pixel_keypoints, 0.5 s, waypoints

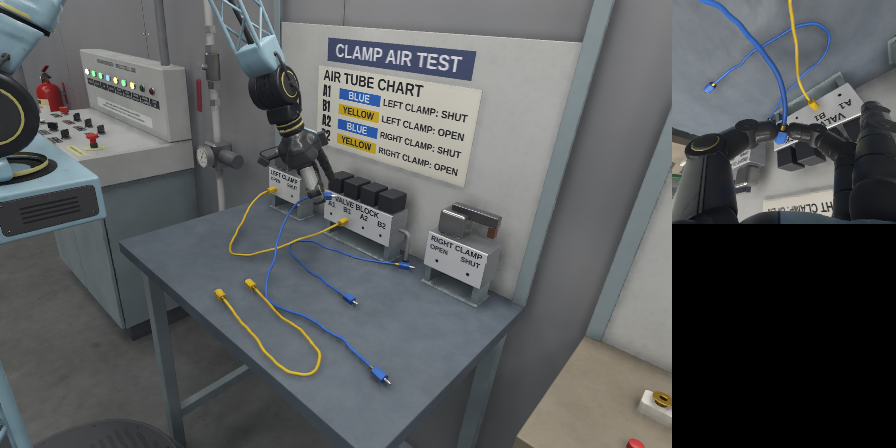R -37 -69 1052, 34 79 50, -6 -51 86, 10, tips 0 -19 158, 30 107 171, 0 14 160, -30 94 177. Camera 577, 5 -90 -43

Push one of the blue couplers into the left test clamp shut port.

R452399544467457565465452554t500517489i500500500m500473482r500500500
